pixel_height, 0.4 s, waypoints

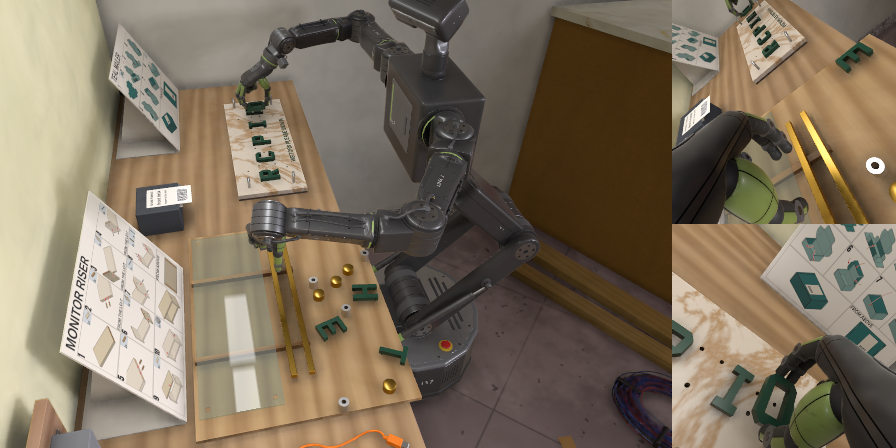R -253 902 1667, 1 100 0, -97 1 -25, 52, tips 15 12 125, 24 79 125, 6 79 125, -10 43 56, -22 42 51. L -123 872 910, 1 100 1, 23 1 -97, 50, tips 15 -14 124, 24 -79 125, 7 -79 125, -10 -40 66, -21 -39 60. Base. Camera 984, 1 65 76, 100 -1 0

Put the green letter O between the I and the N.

R255109052500502500485t502530494i498485498m500486497r500500500l500500500 L275255112500500500499t500500500i499499500r500500500l500500500 B500500500
